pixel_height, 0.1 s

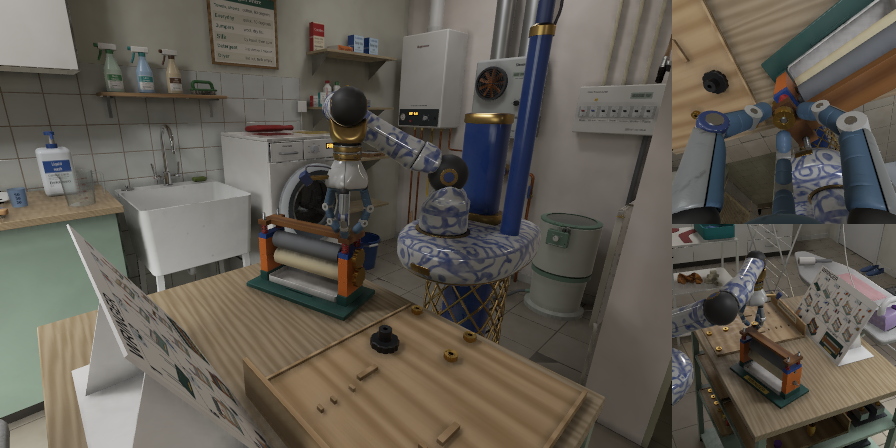R 24 246 736, 0 100 0, 15 0 99, 31, tips 0 -23 146, 21 12 146, -21 11 146. Base. Camera 444, 0 30 95, 100 -1 0

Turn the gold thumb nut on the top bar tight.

R345228198500506500493t500504500i497498500m504498500 B500500500
